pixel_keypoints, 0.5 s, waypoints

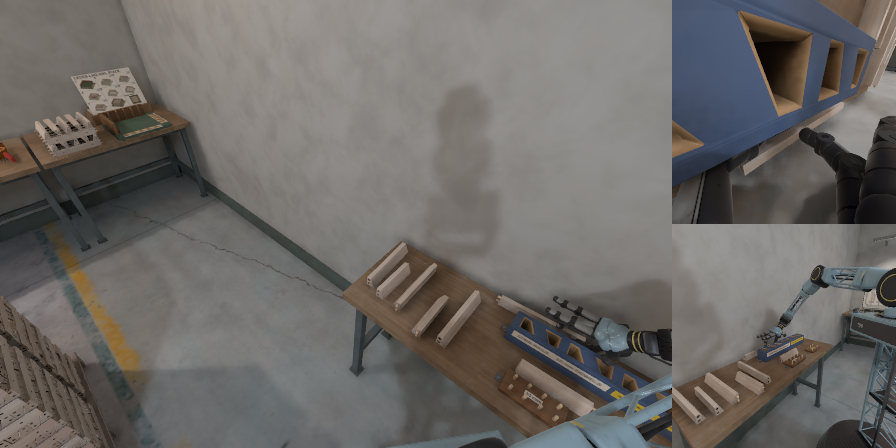R 803 381 1062, -41 20 89, -54 -84 -6, 41, tips 0 -33 176, 30 122 159, 0 31 178, -30 122 159. Base. Camera 1021, 0 -77 -64

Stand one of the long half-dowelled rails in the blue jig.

R778675487741680488731654488t500500500i500504496m500501500r500504496 B500500500
